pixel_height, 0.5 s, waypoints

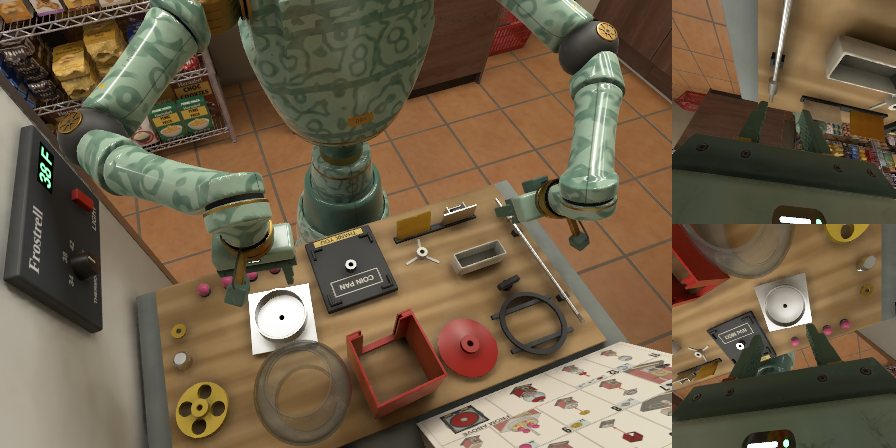R -134 601 289, 1 100 0, -99 1 -16, 60. L 335 700 489, -17 86 48, -94 0 -33, 45. Base. Camera 792, -3 84 55, 100 4 0

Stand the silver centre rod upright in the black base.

R266279191 L514209063508501503500 B500500500
